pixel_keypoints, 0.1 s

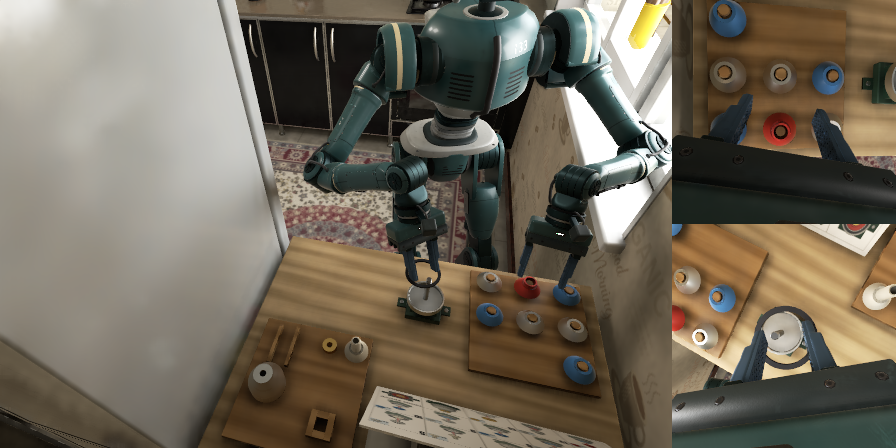R 183 95 803, 24 89 38, -90 35 -25, 41. L 439 112 824, -14 92 35, -90 -27 34, 70. Base. Camera 820, -6 -68 -73

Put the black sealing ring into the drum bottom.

R582501530604565531579585528 L723499500 B500500500
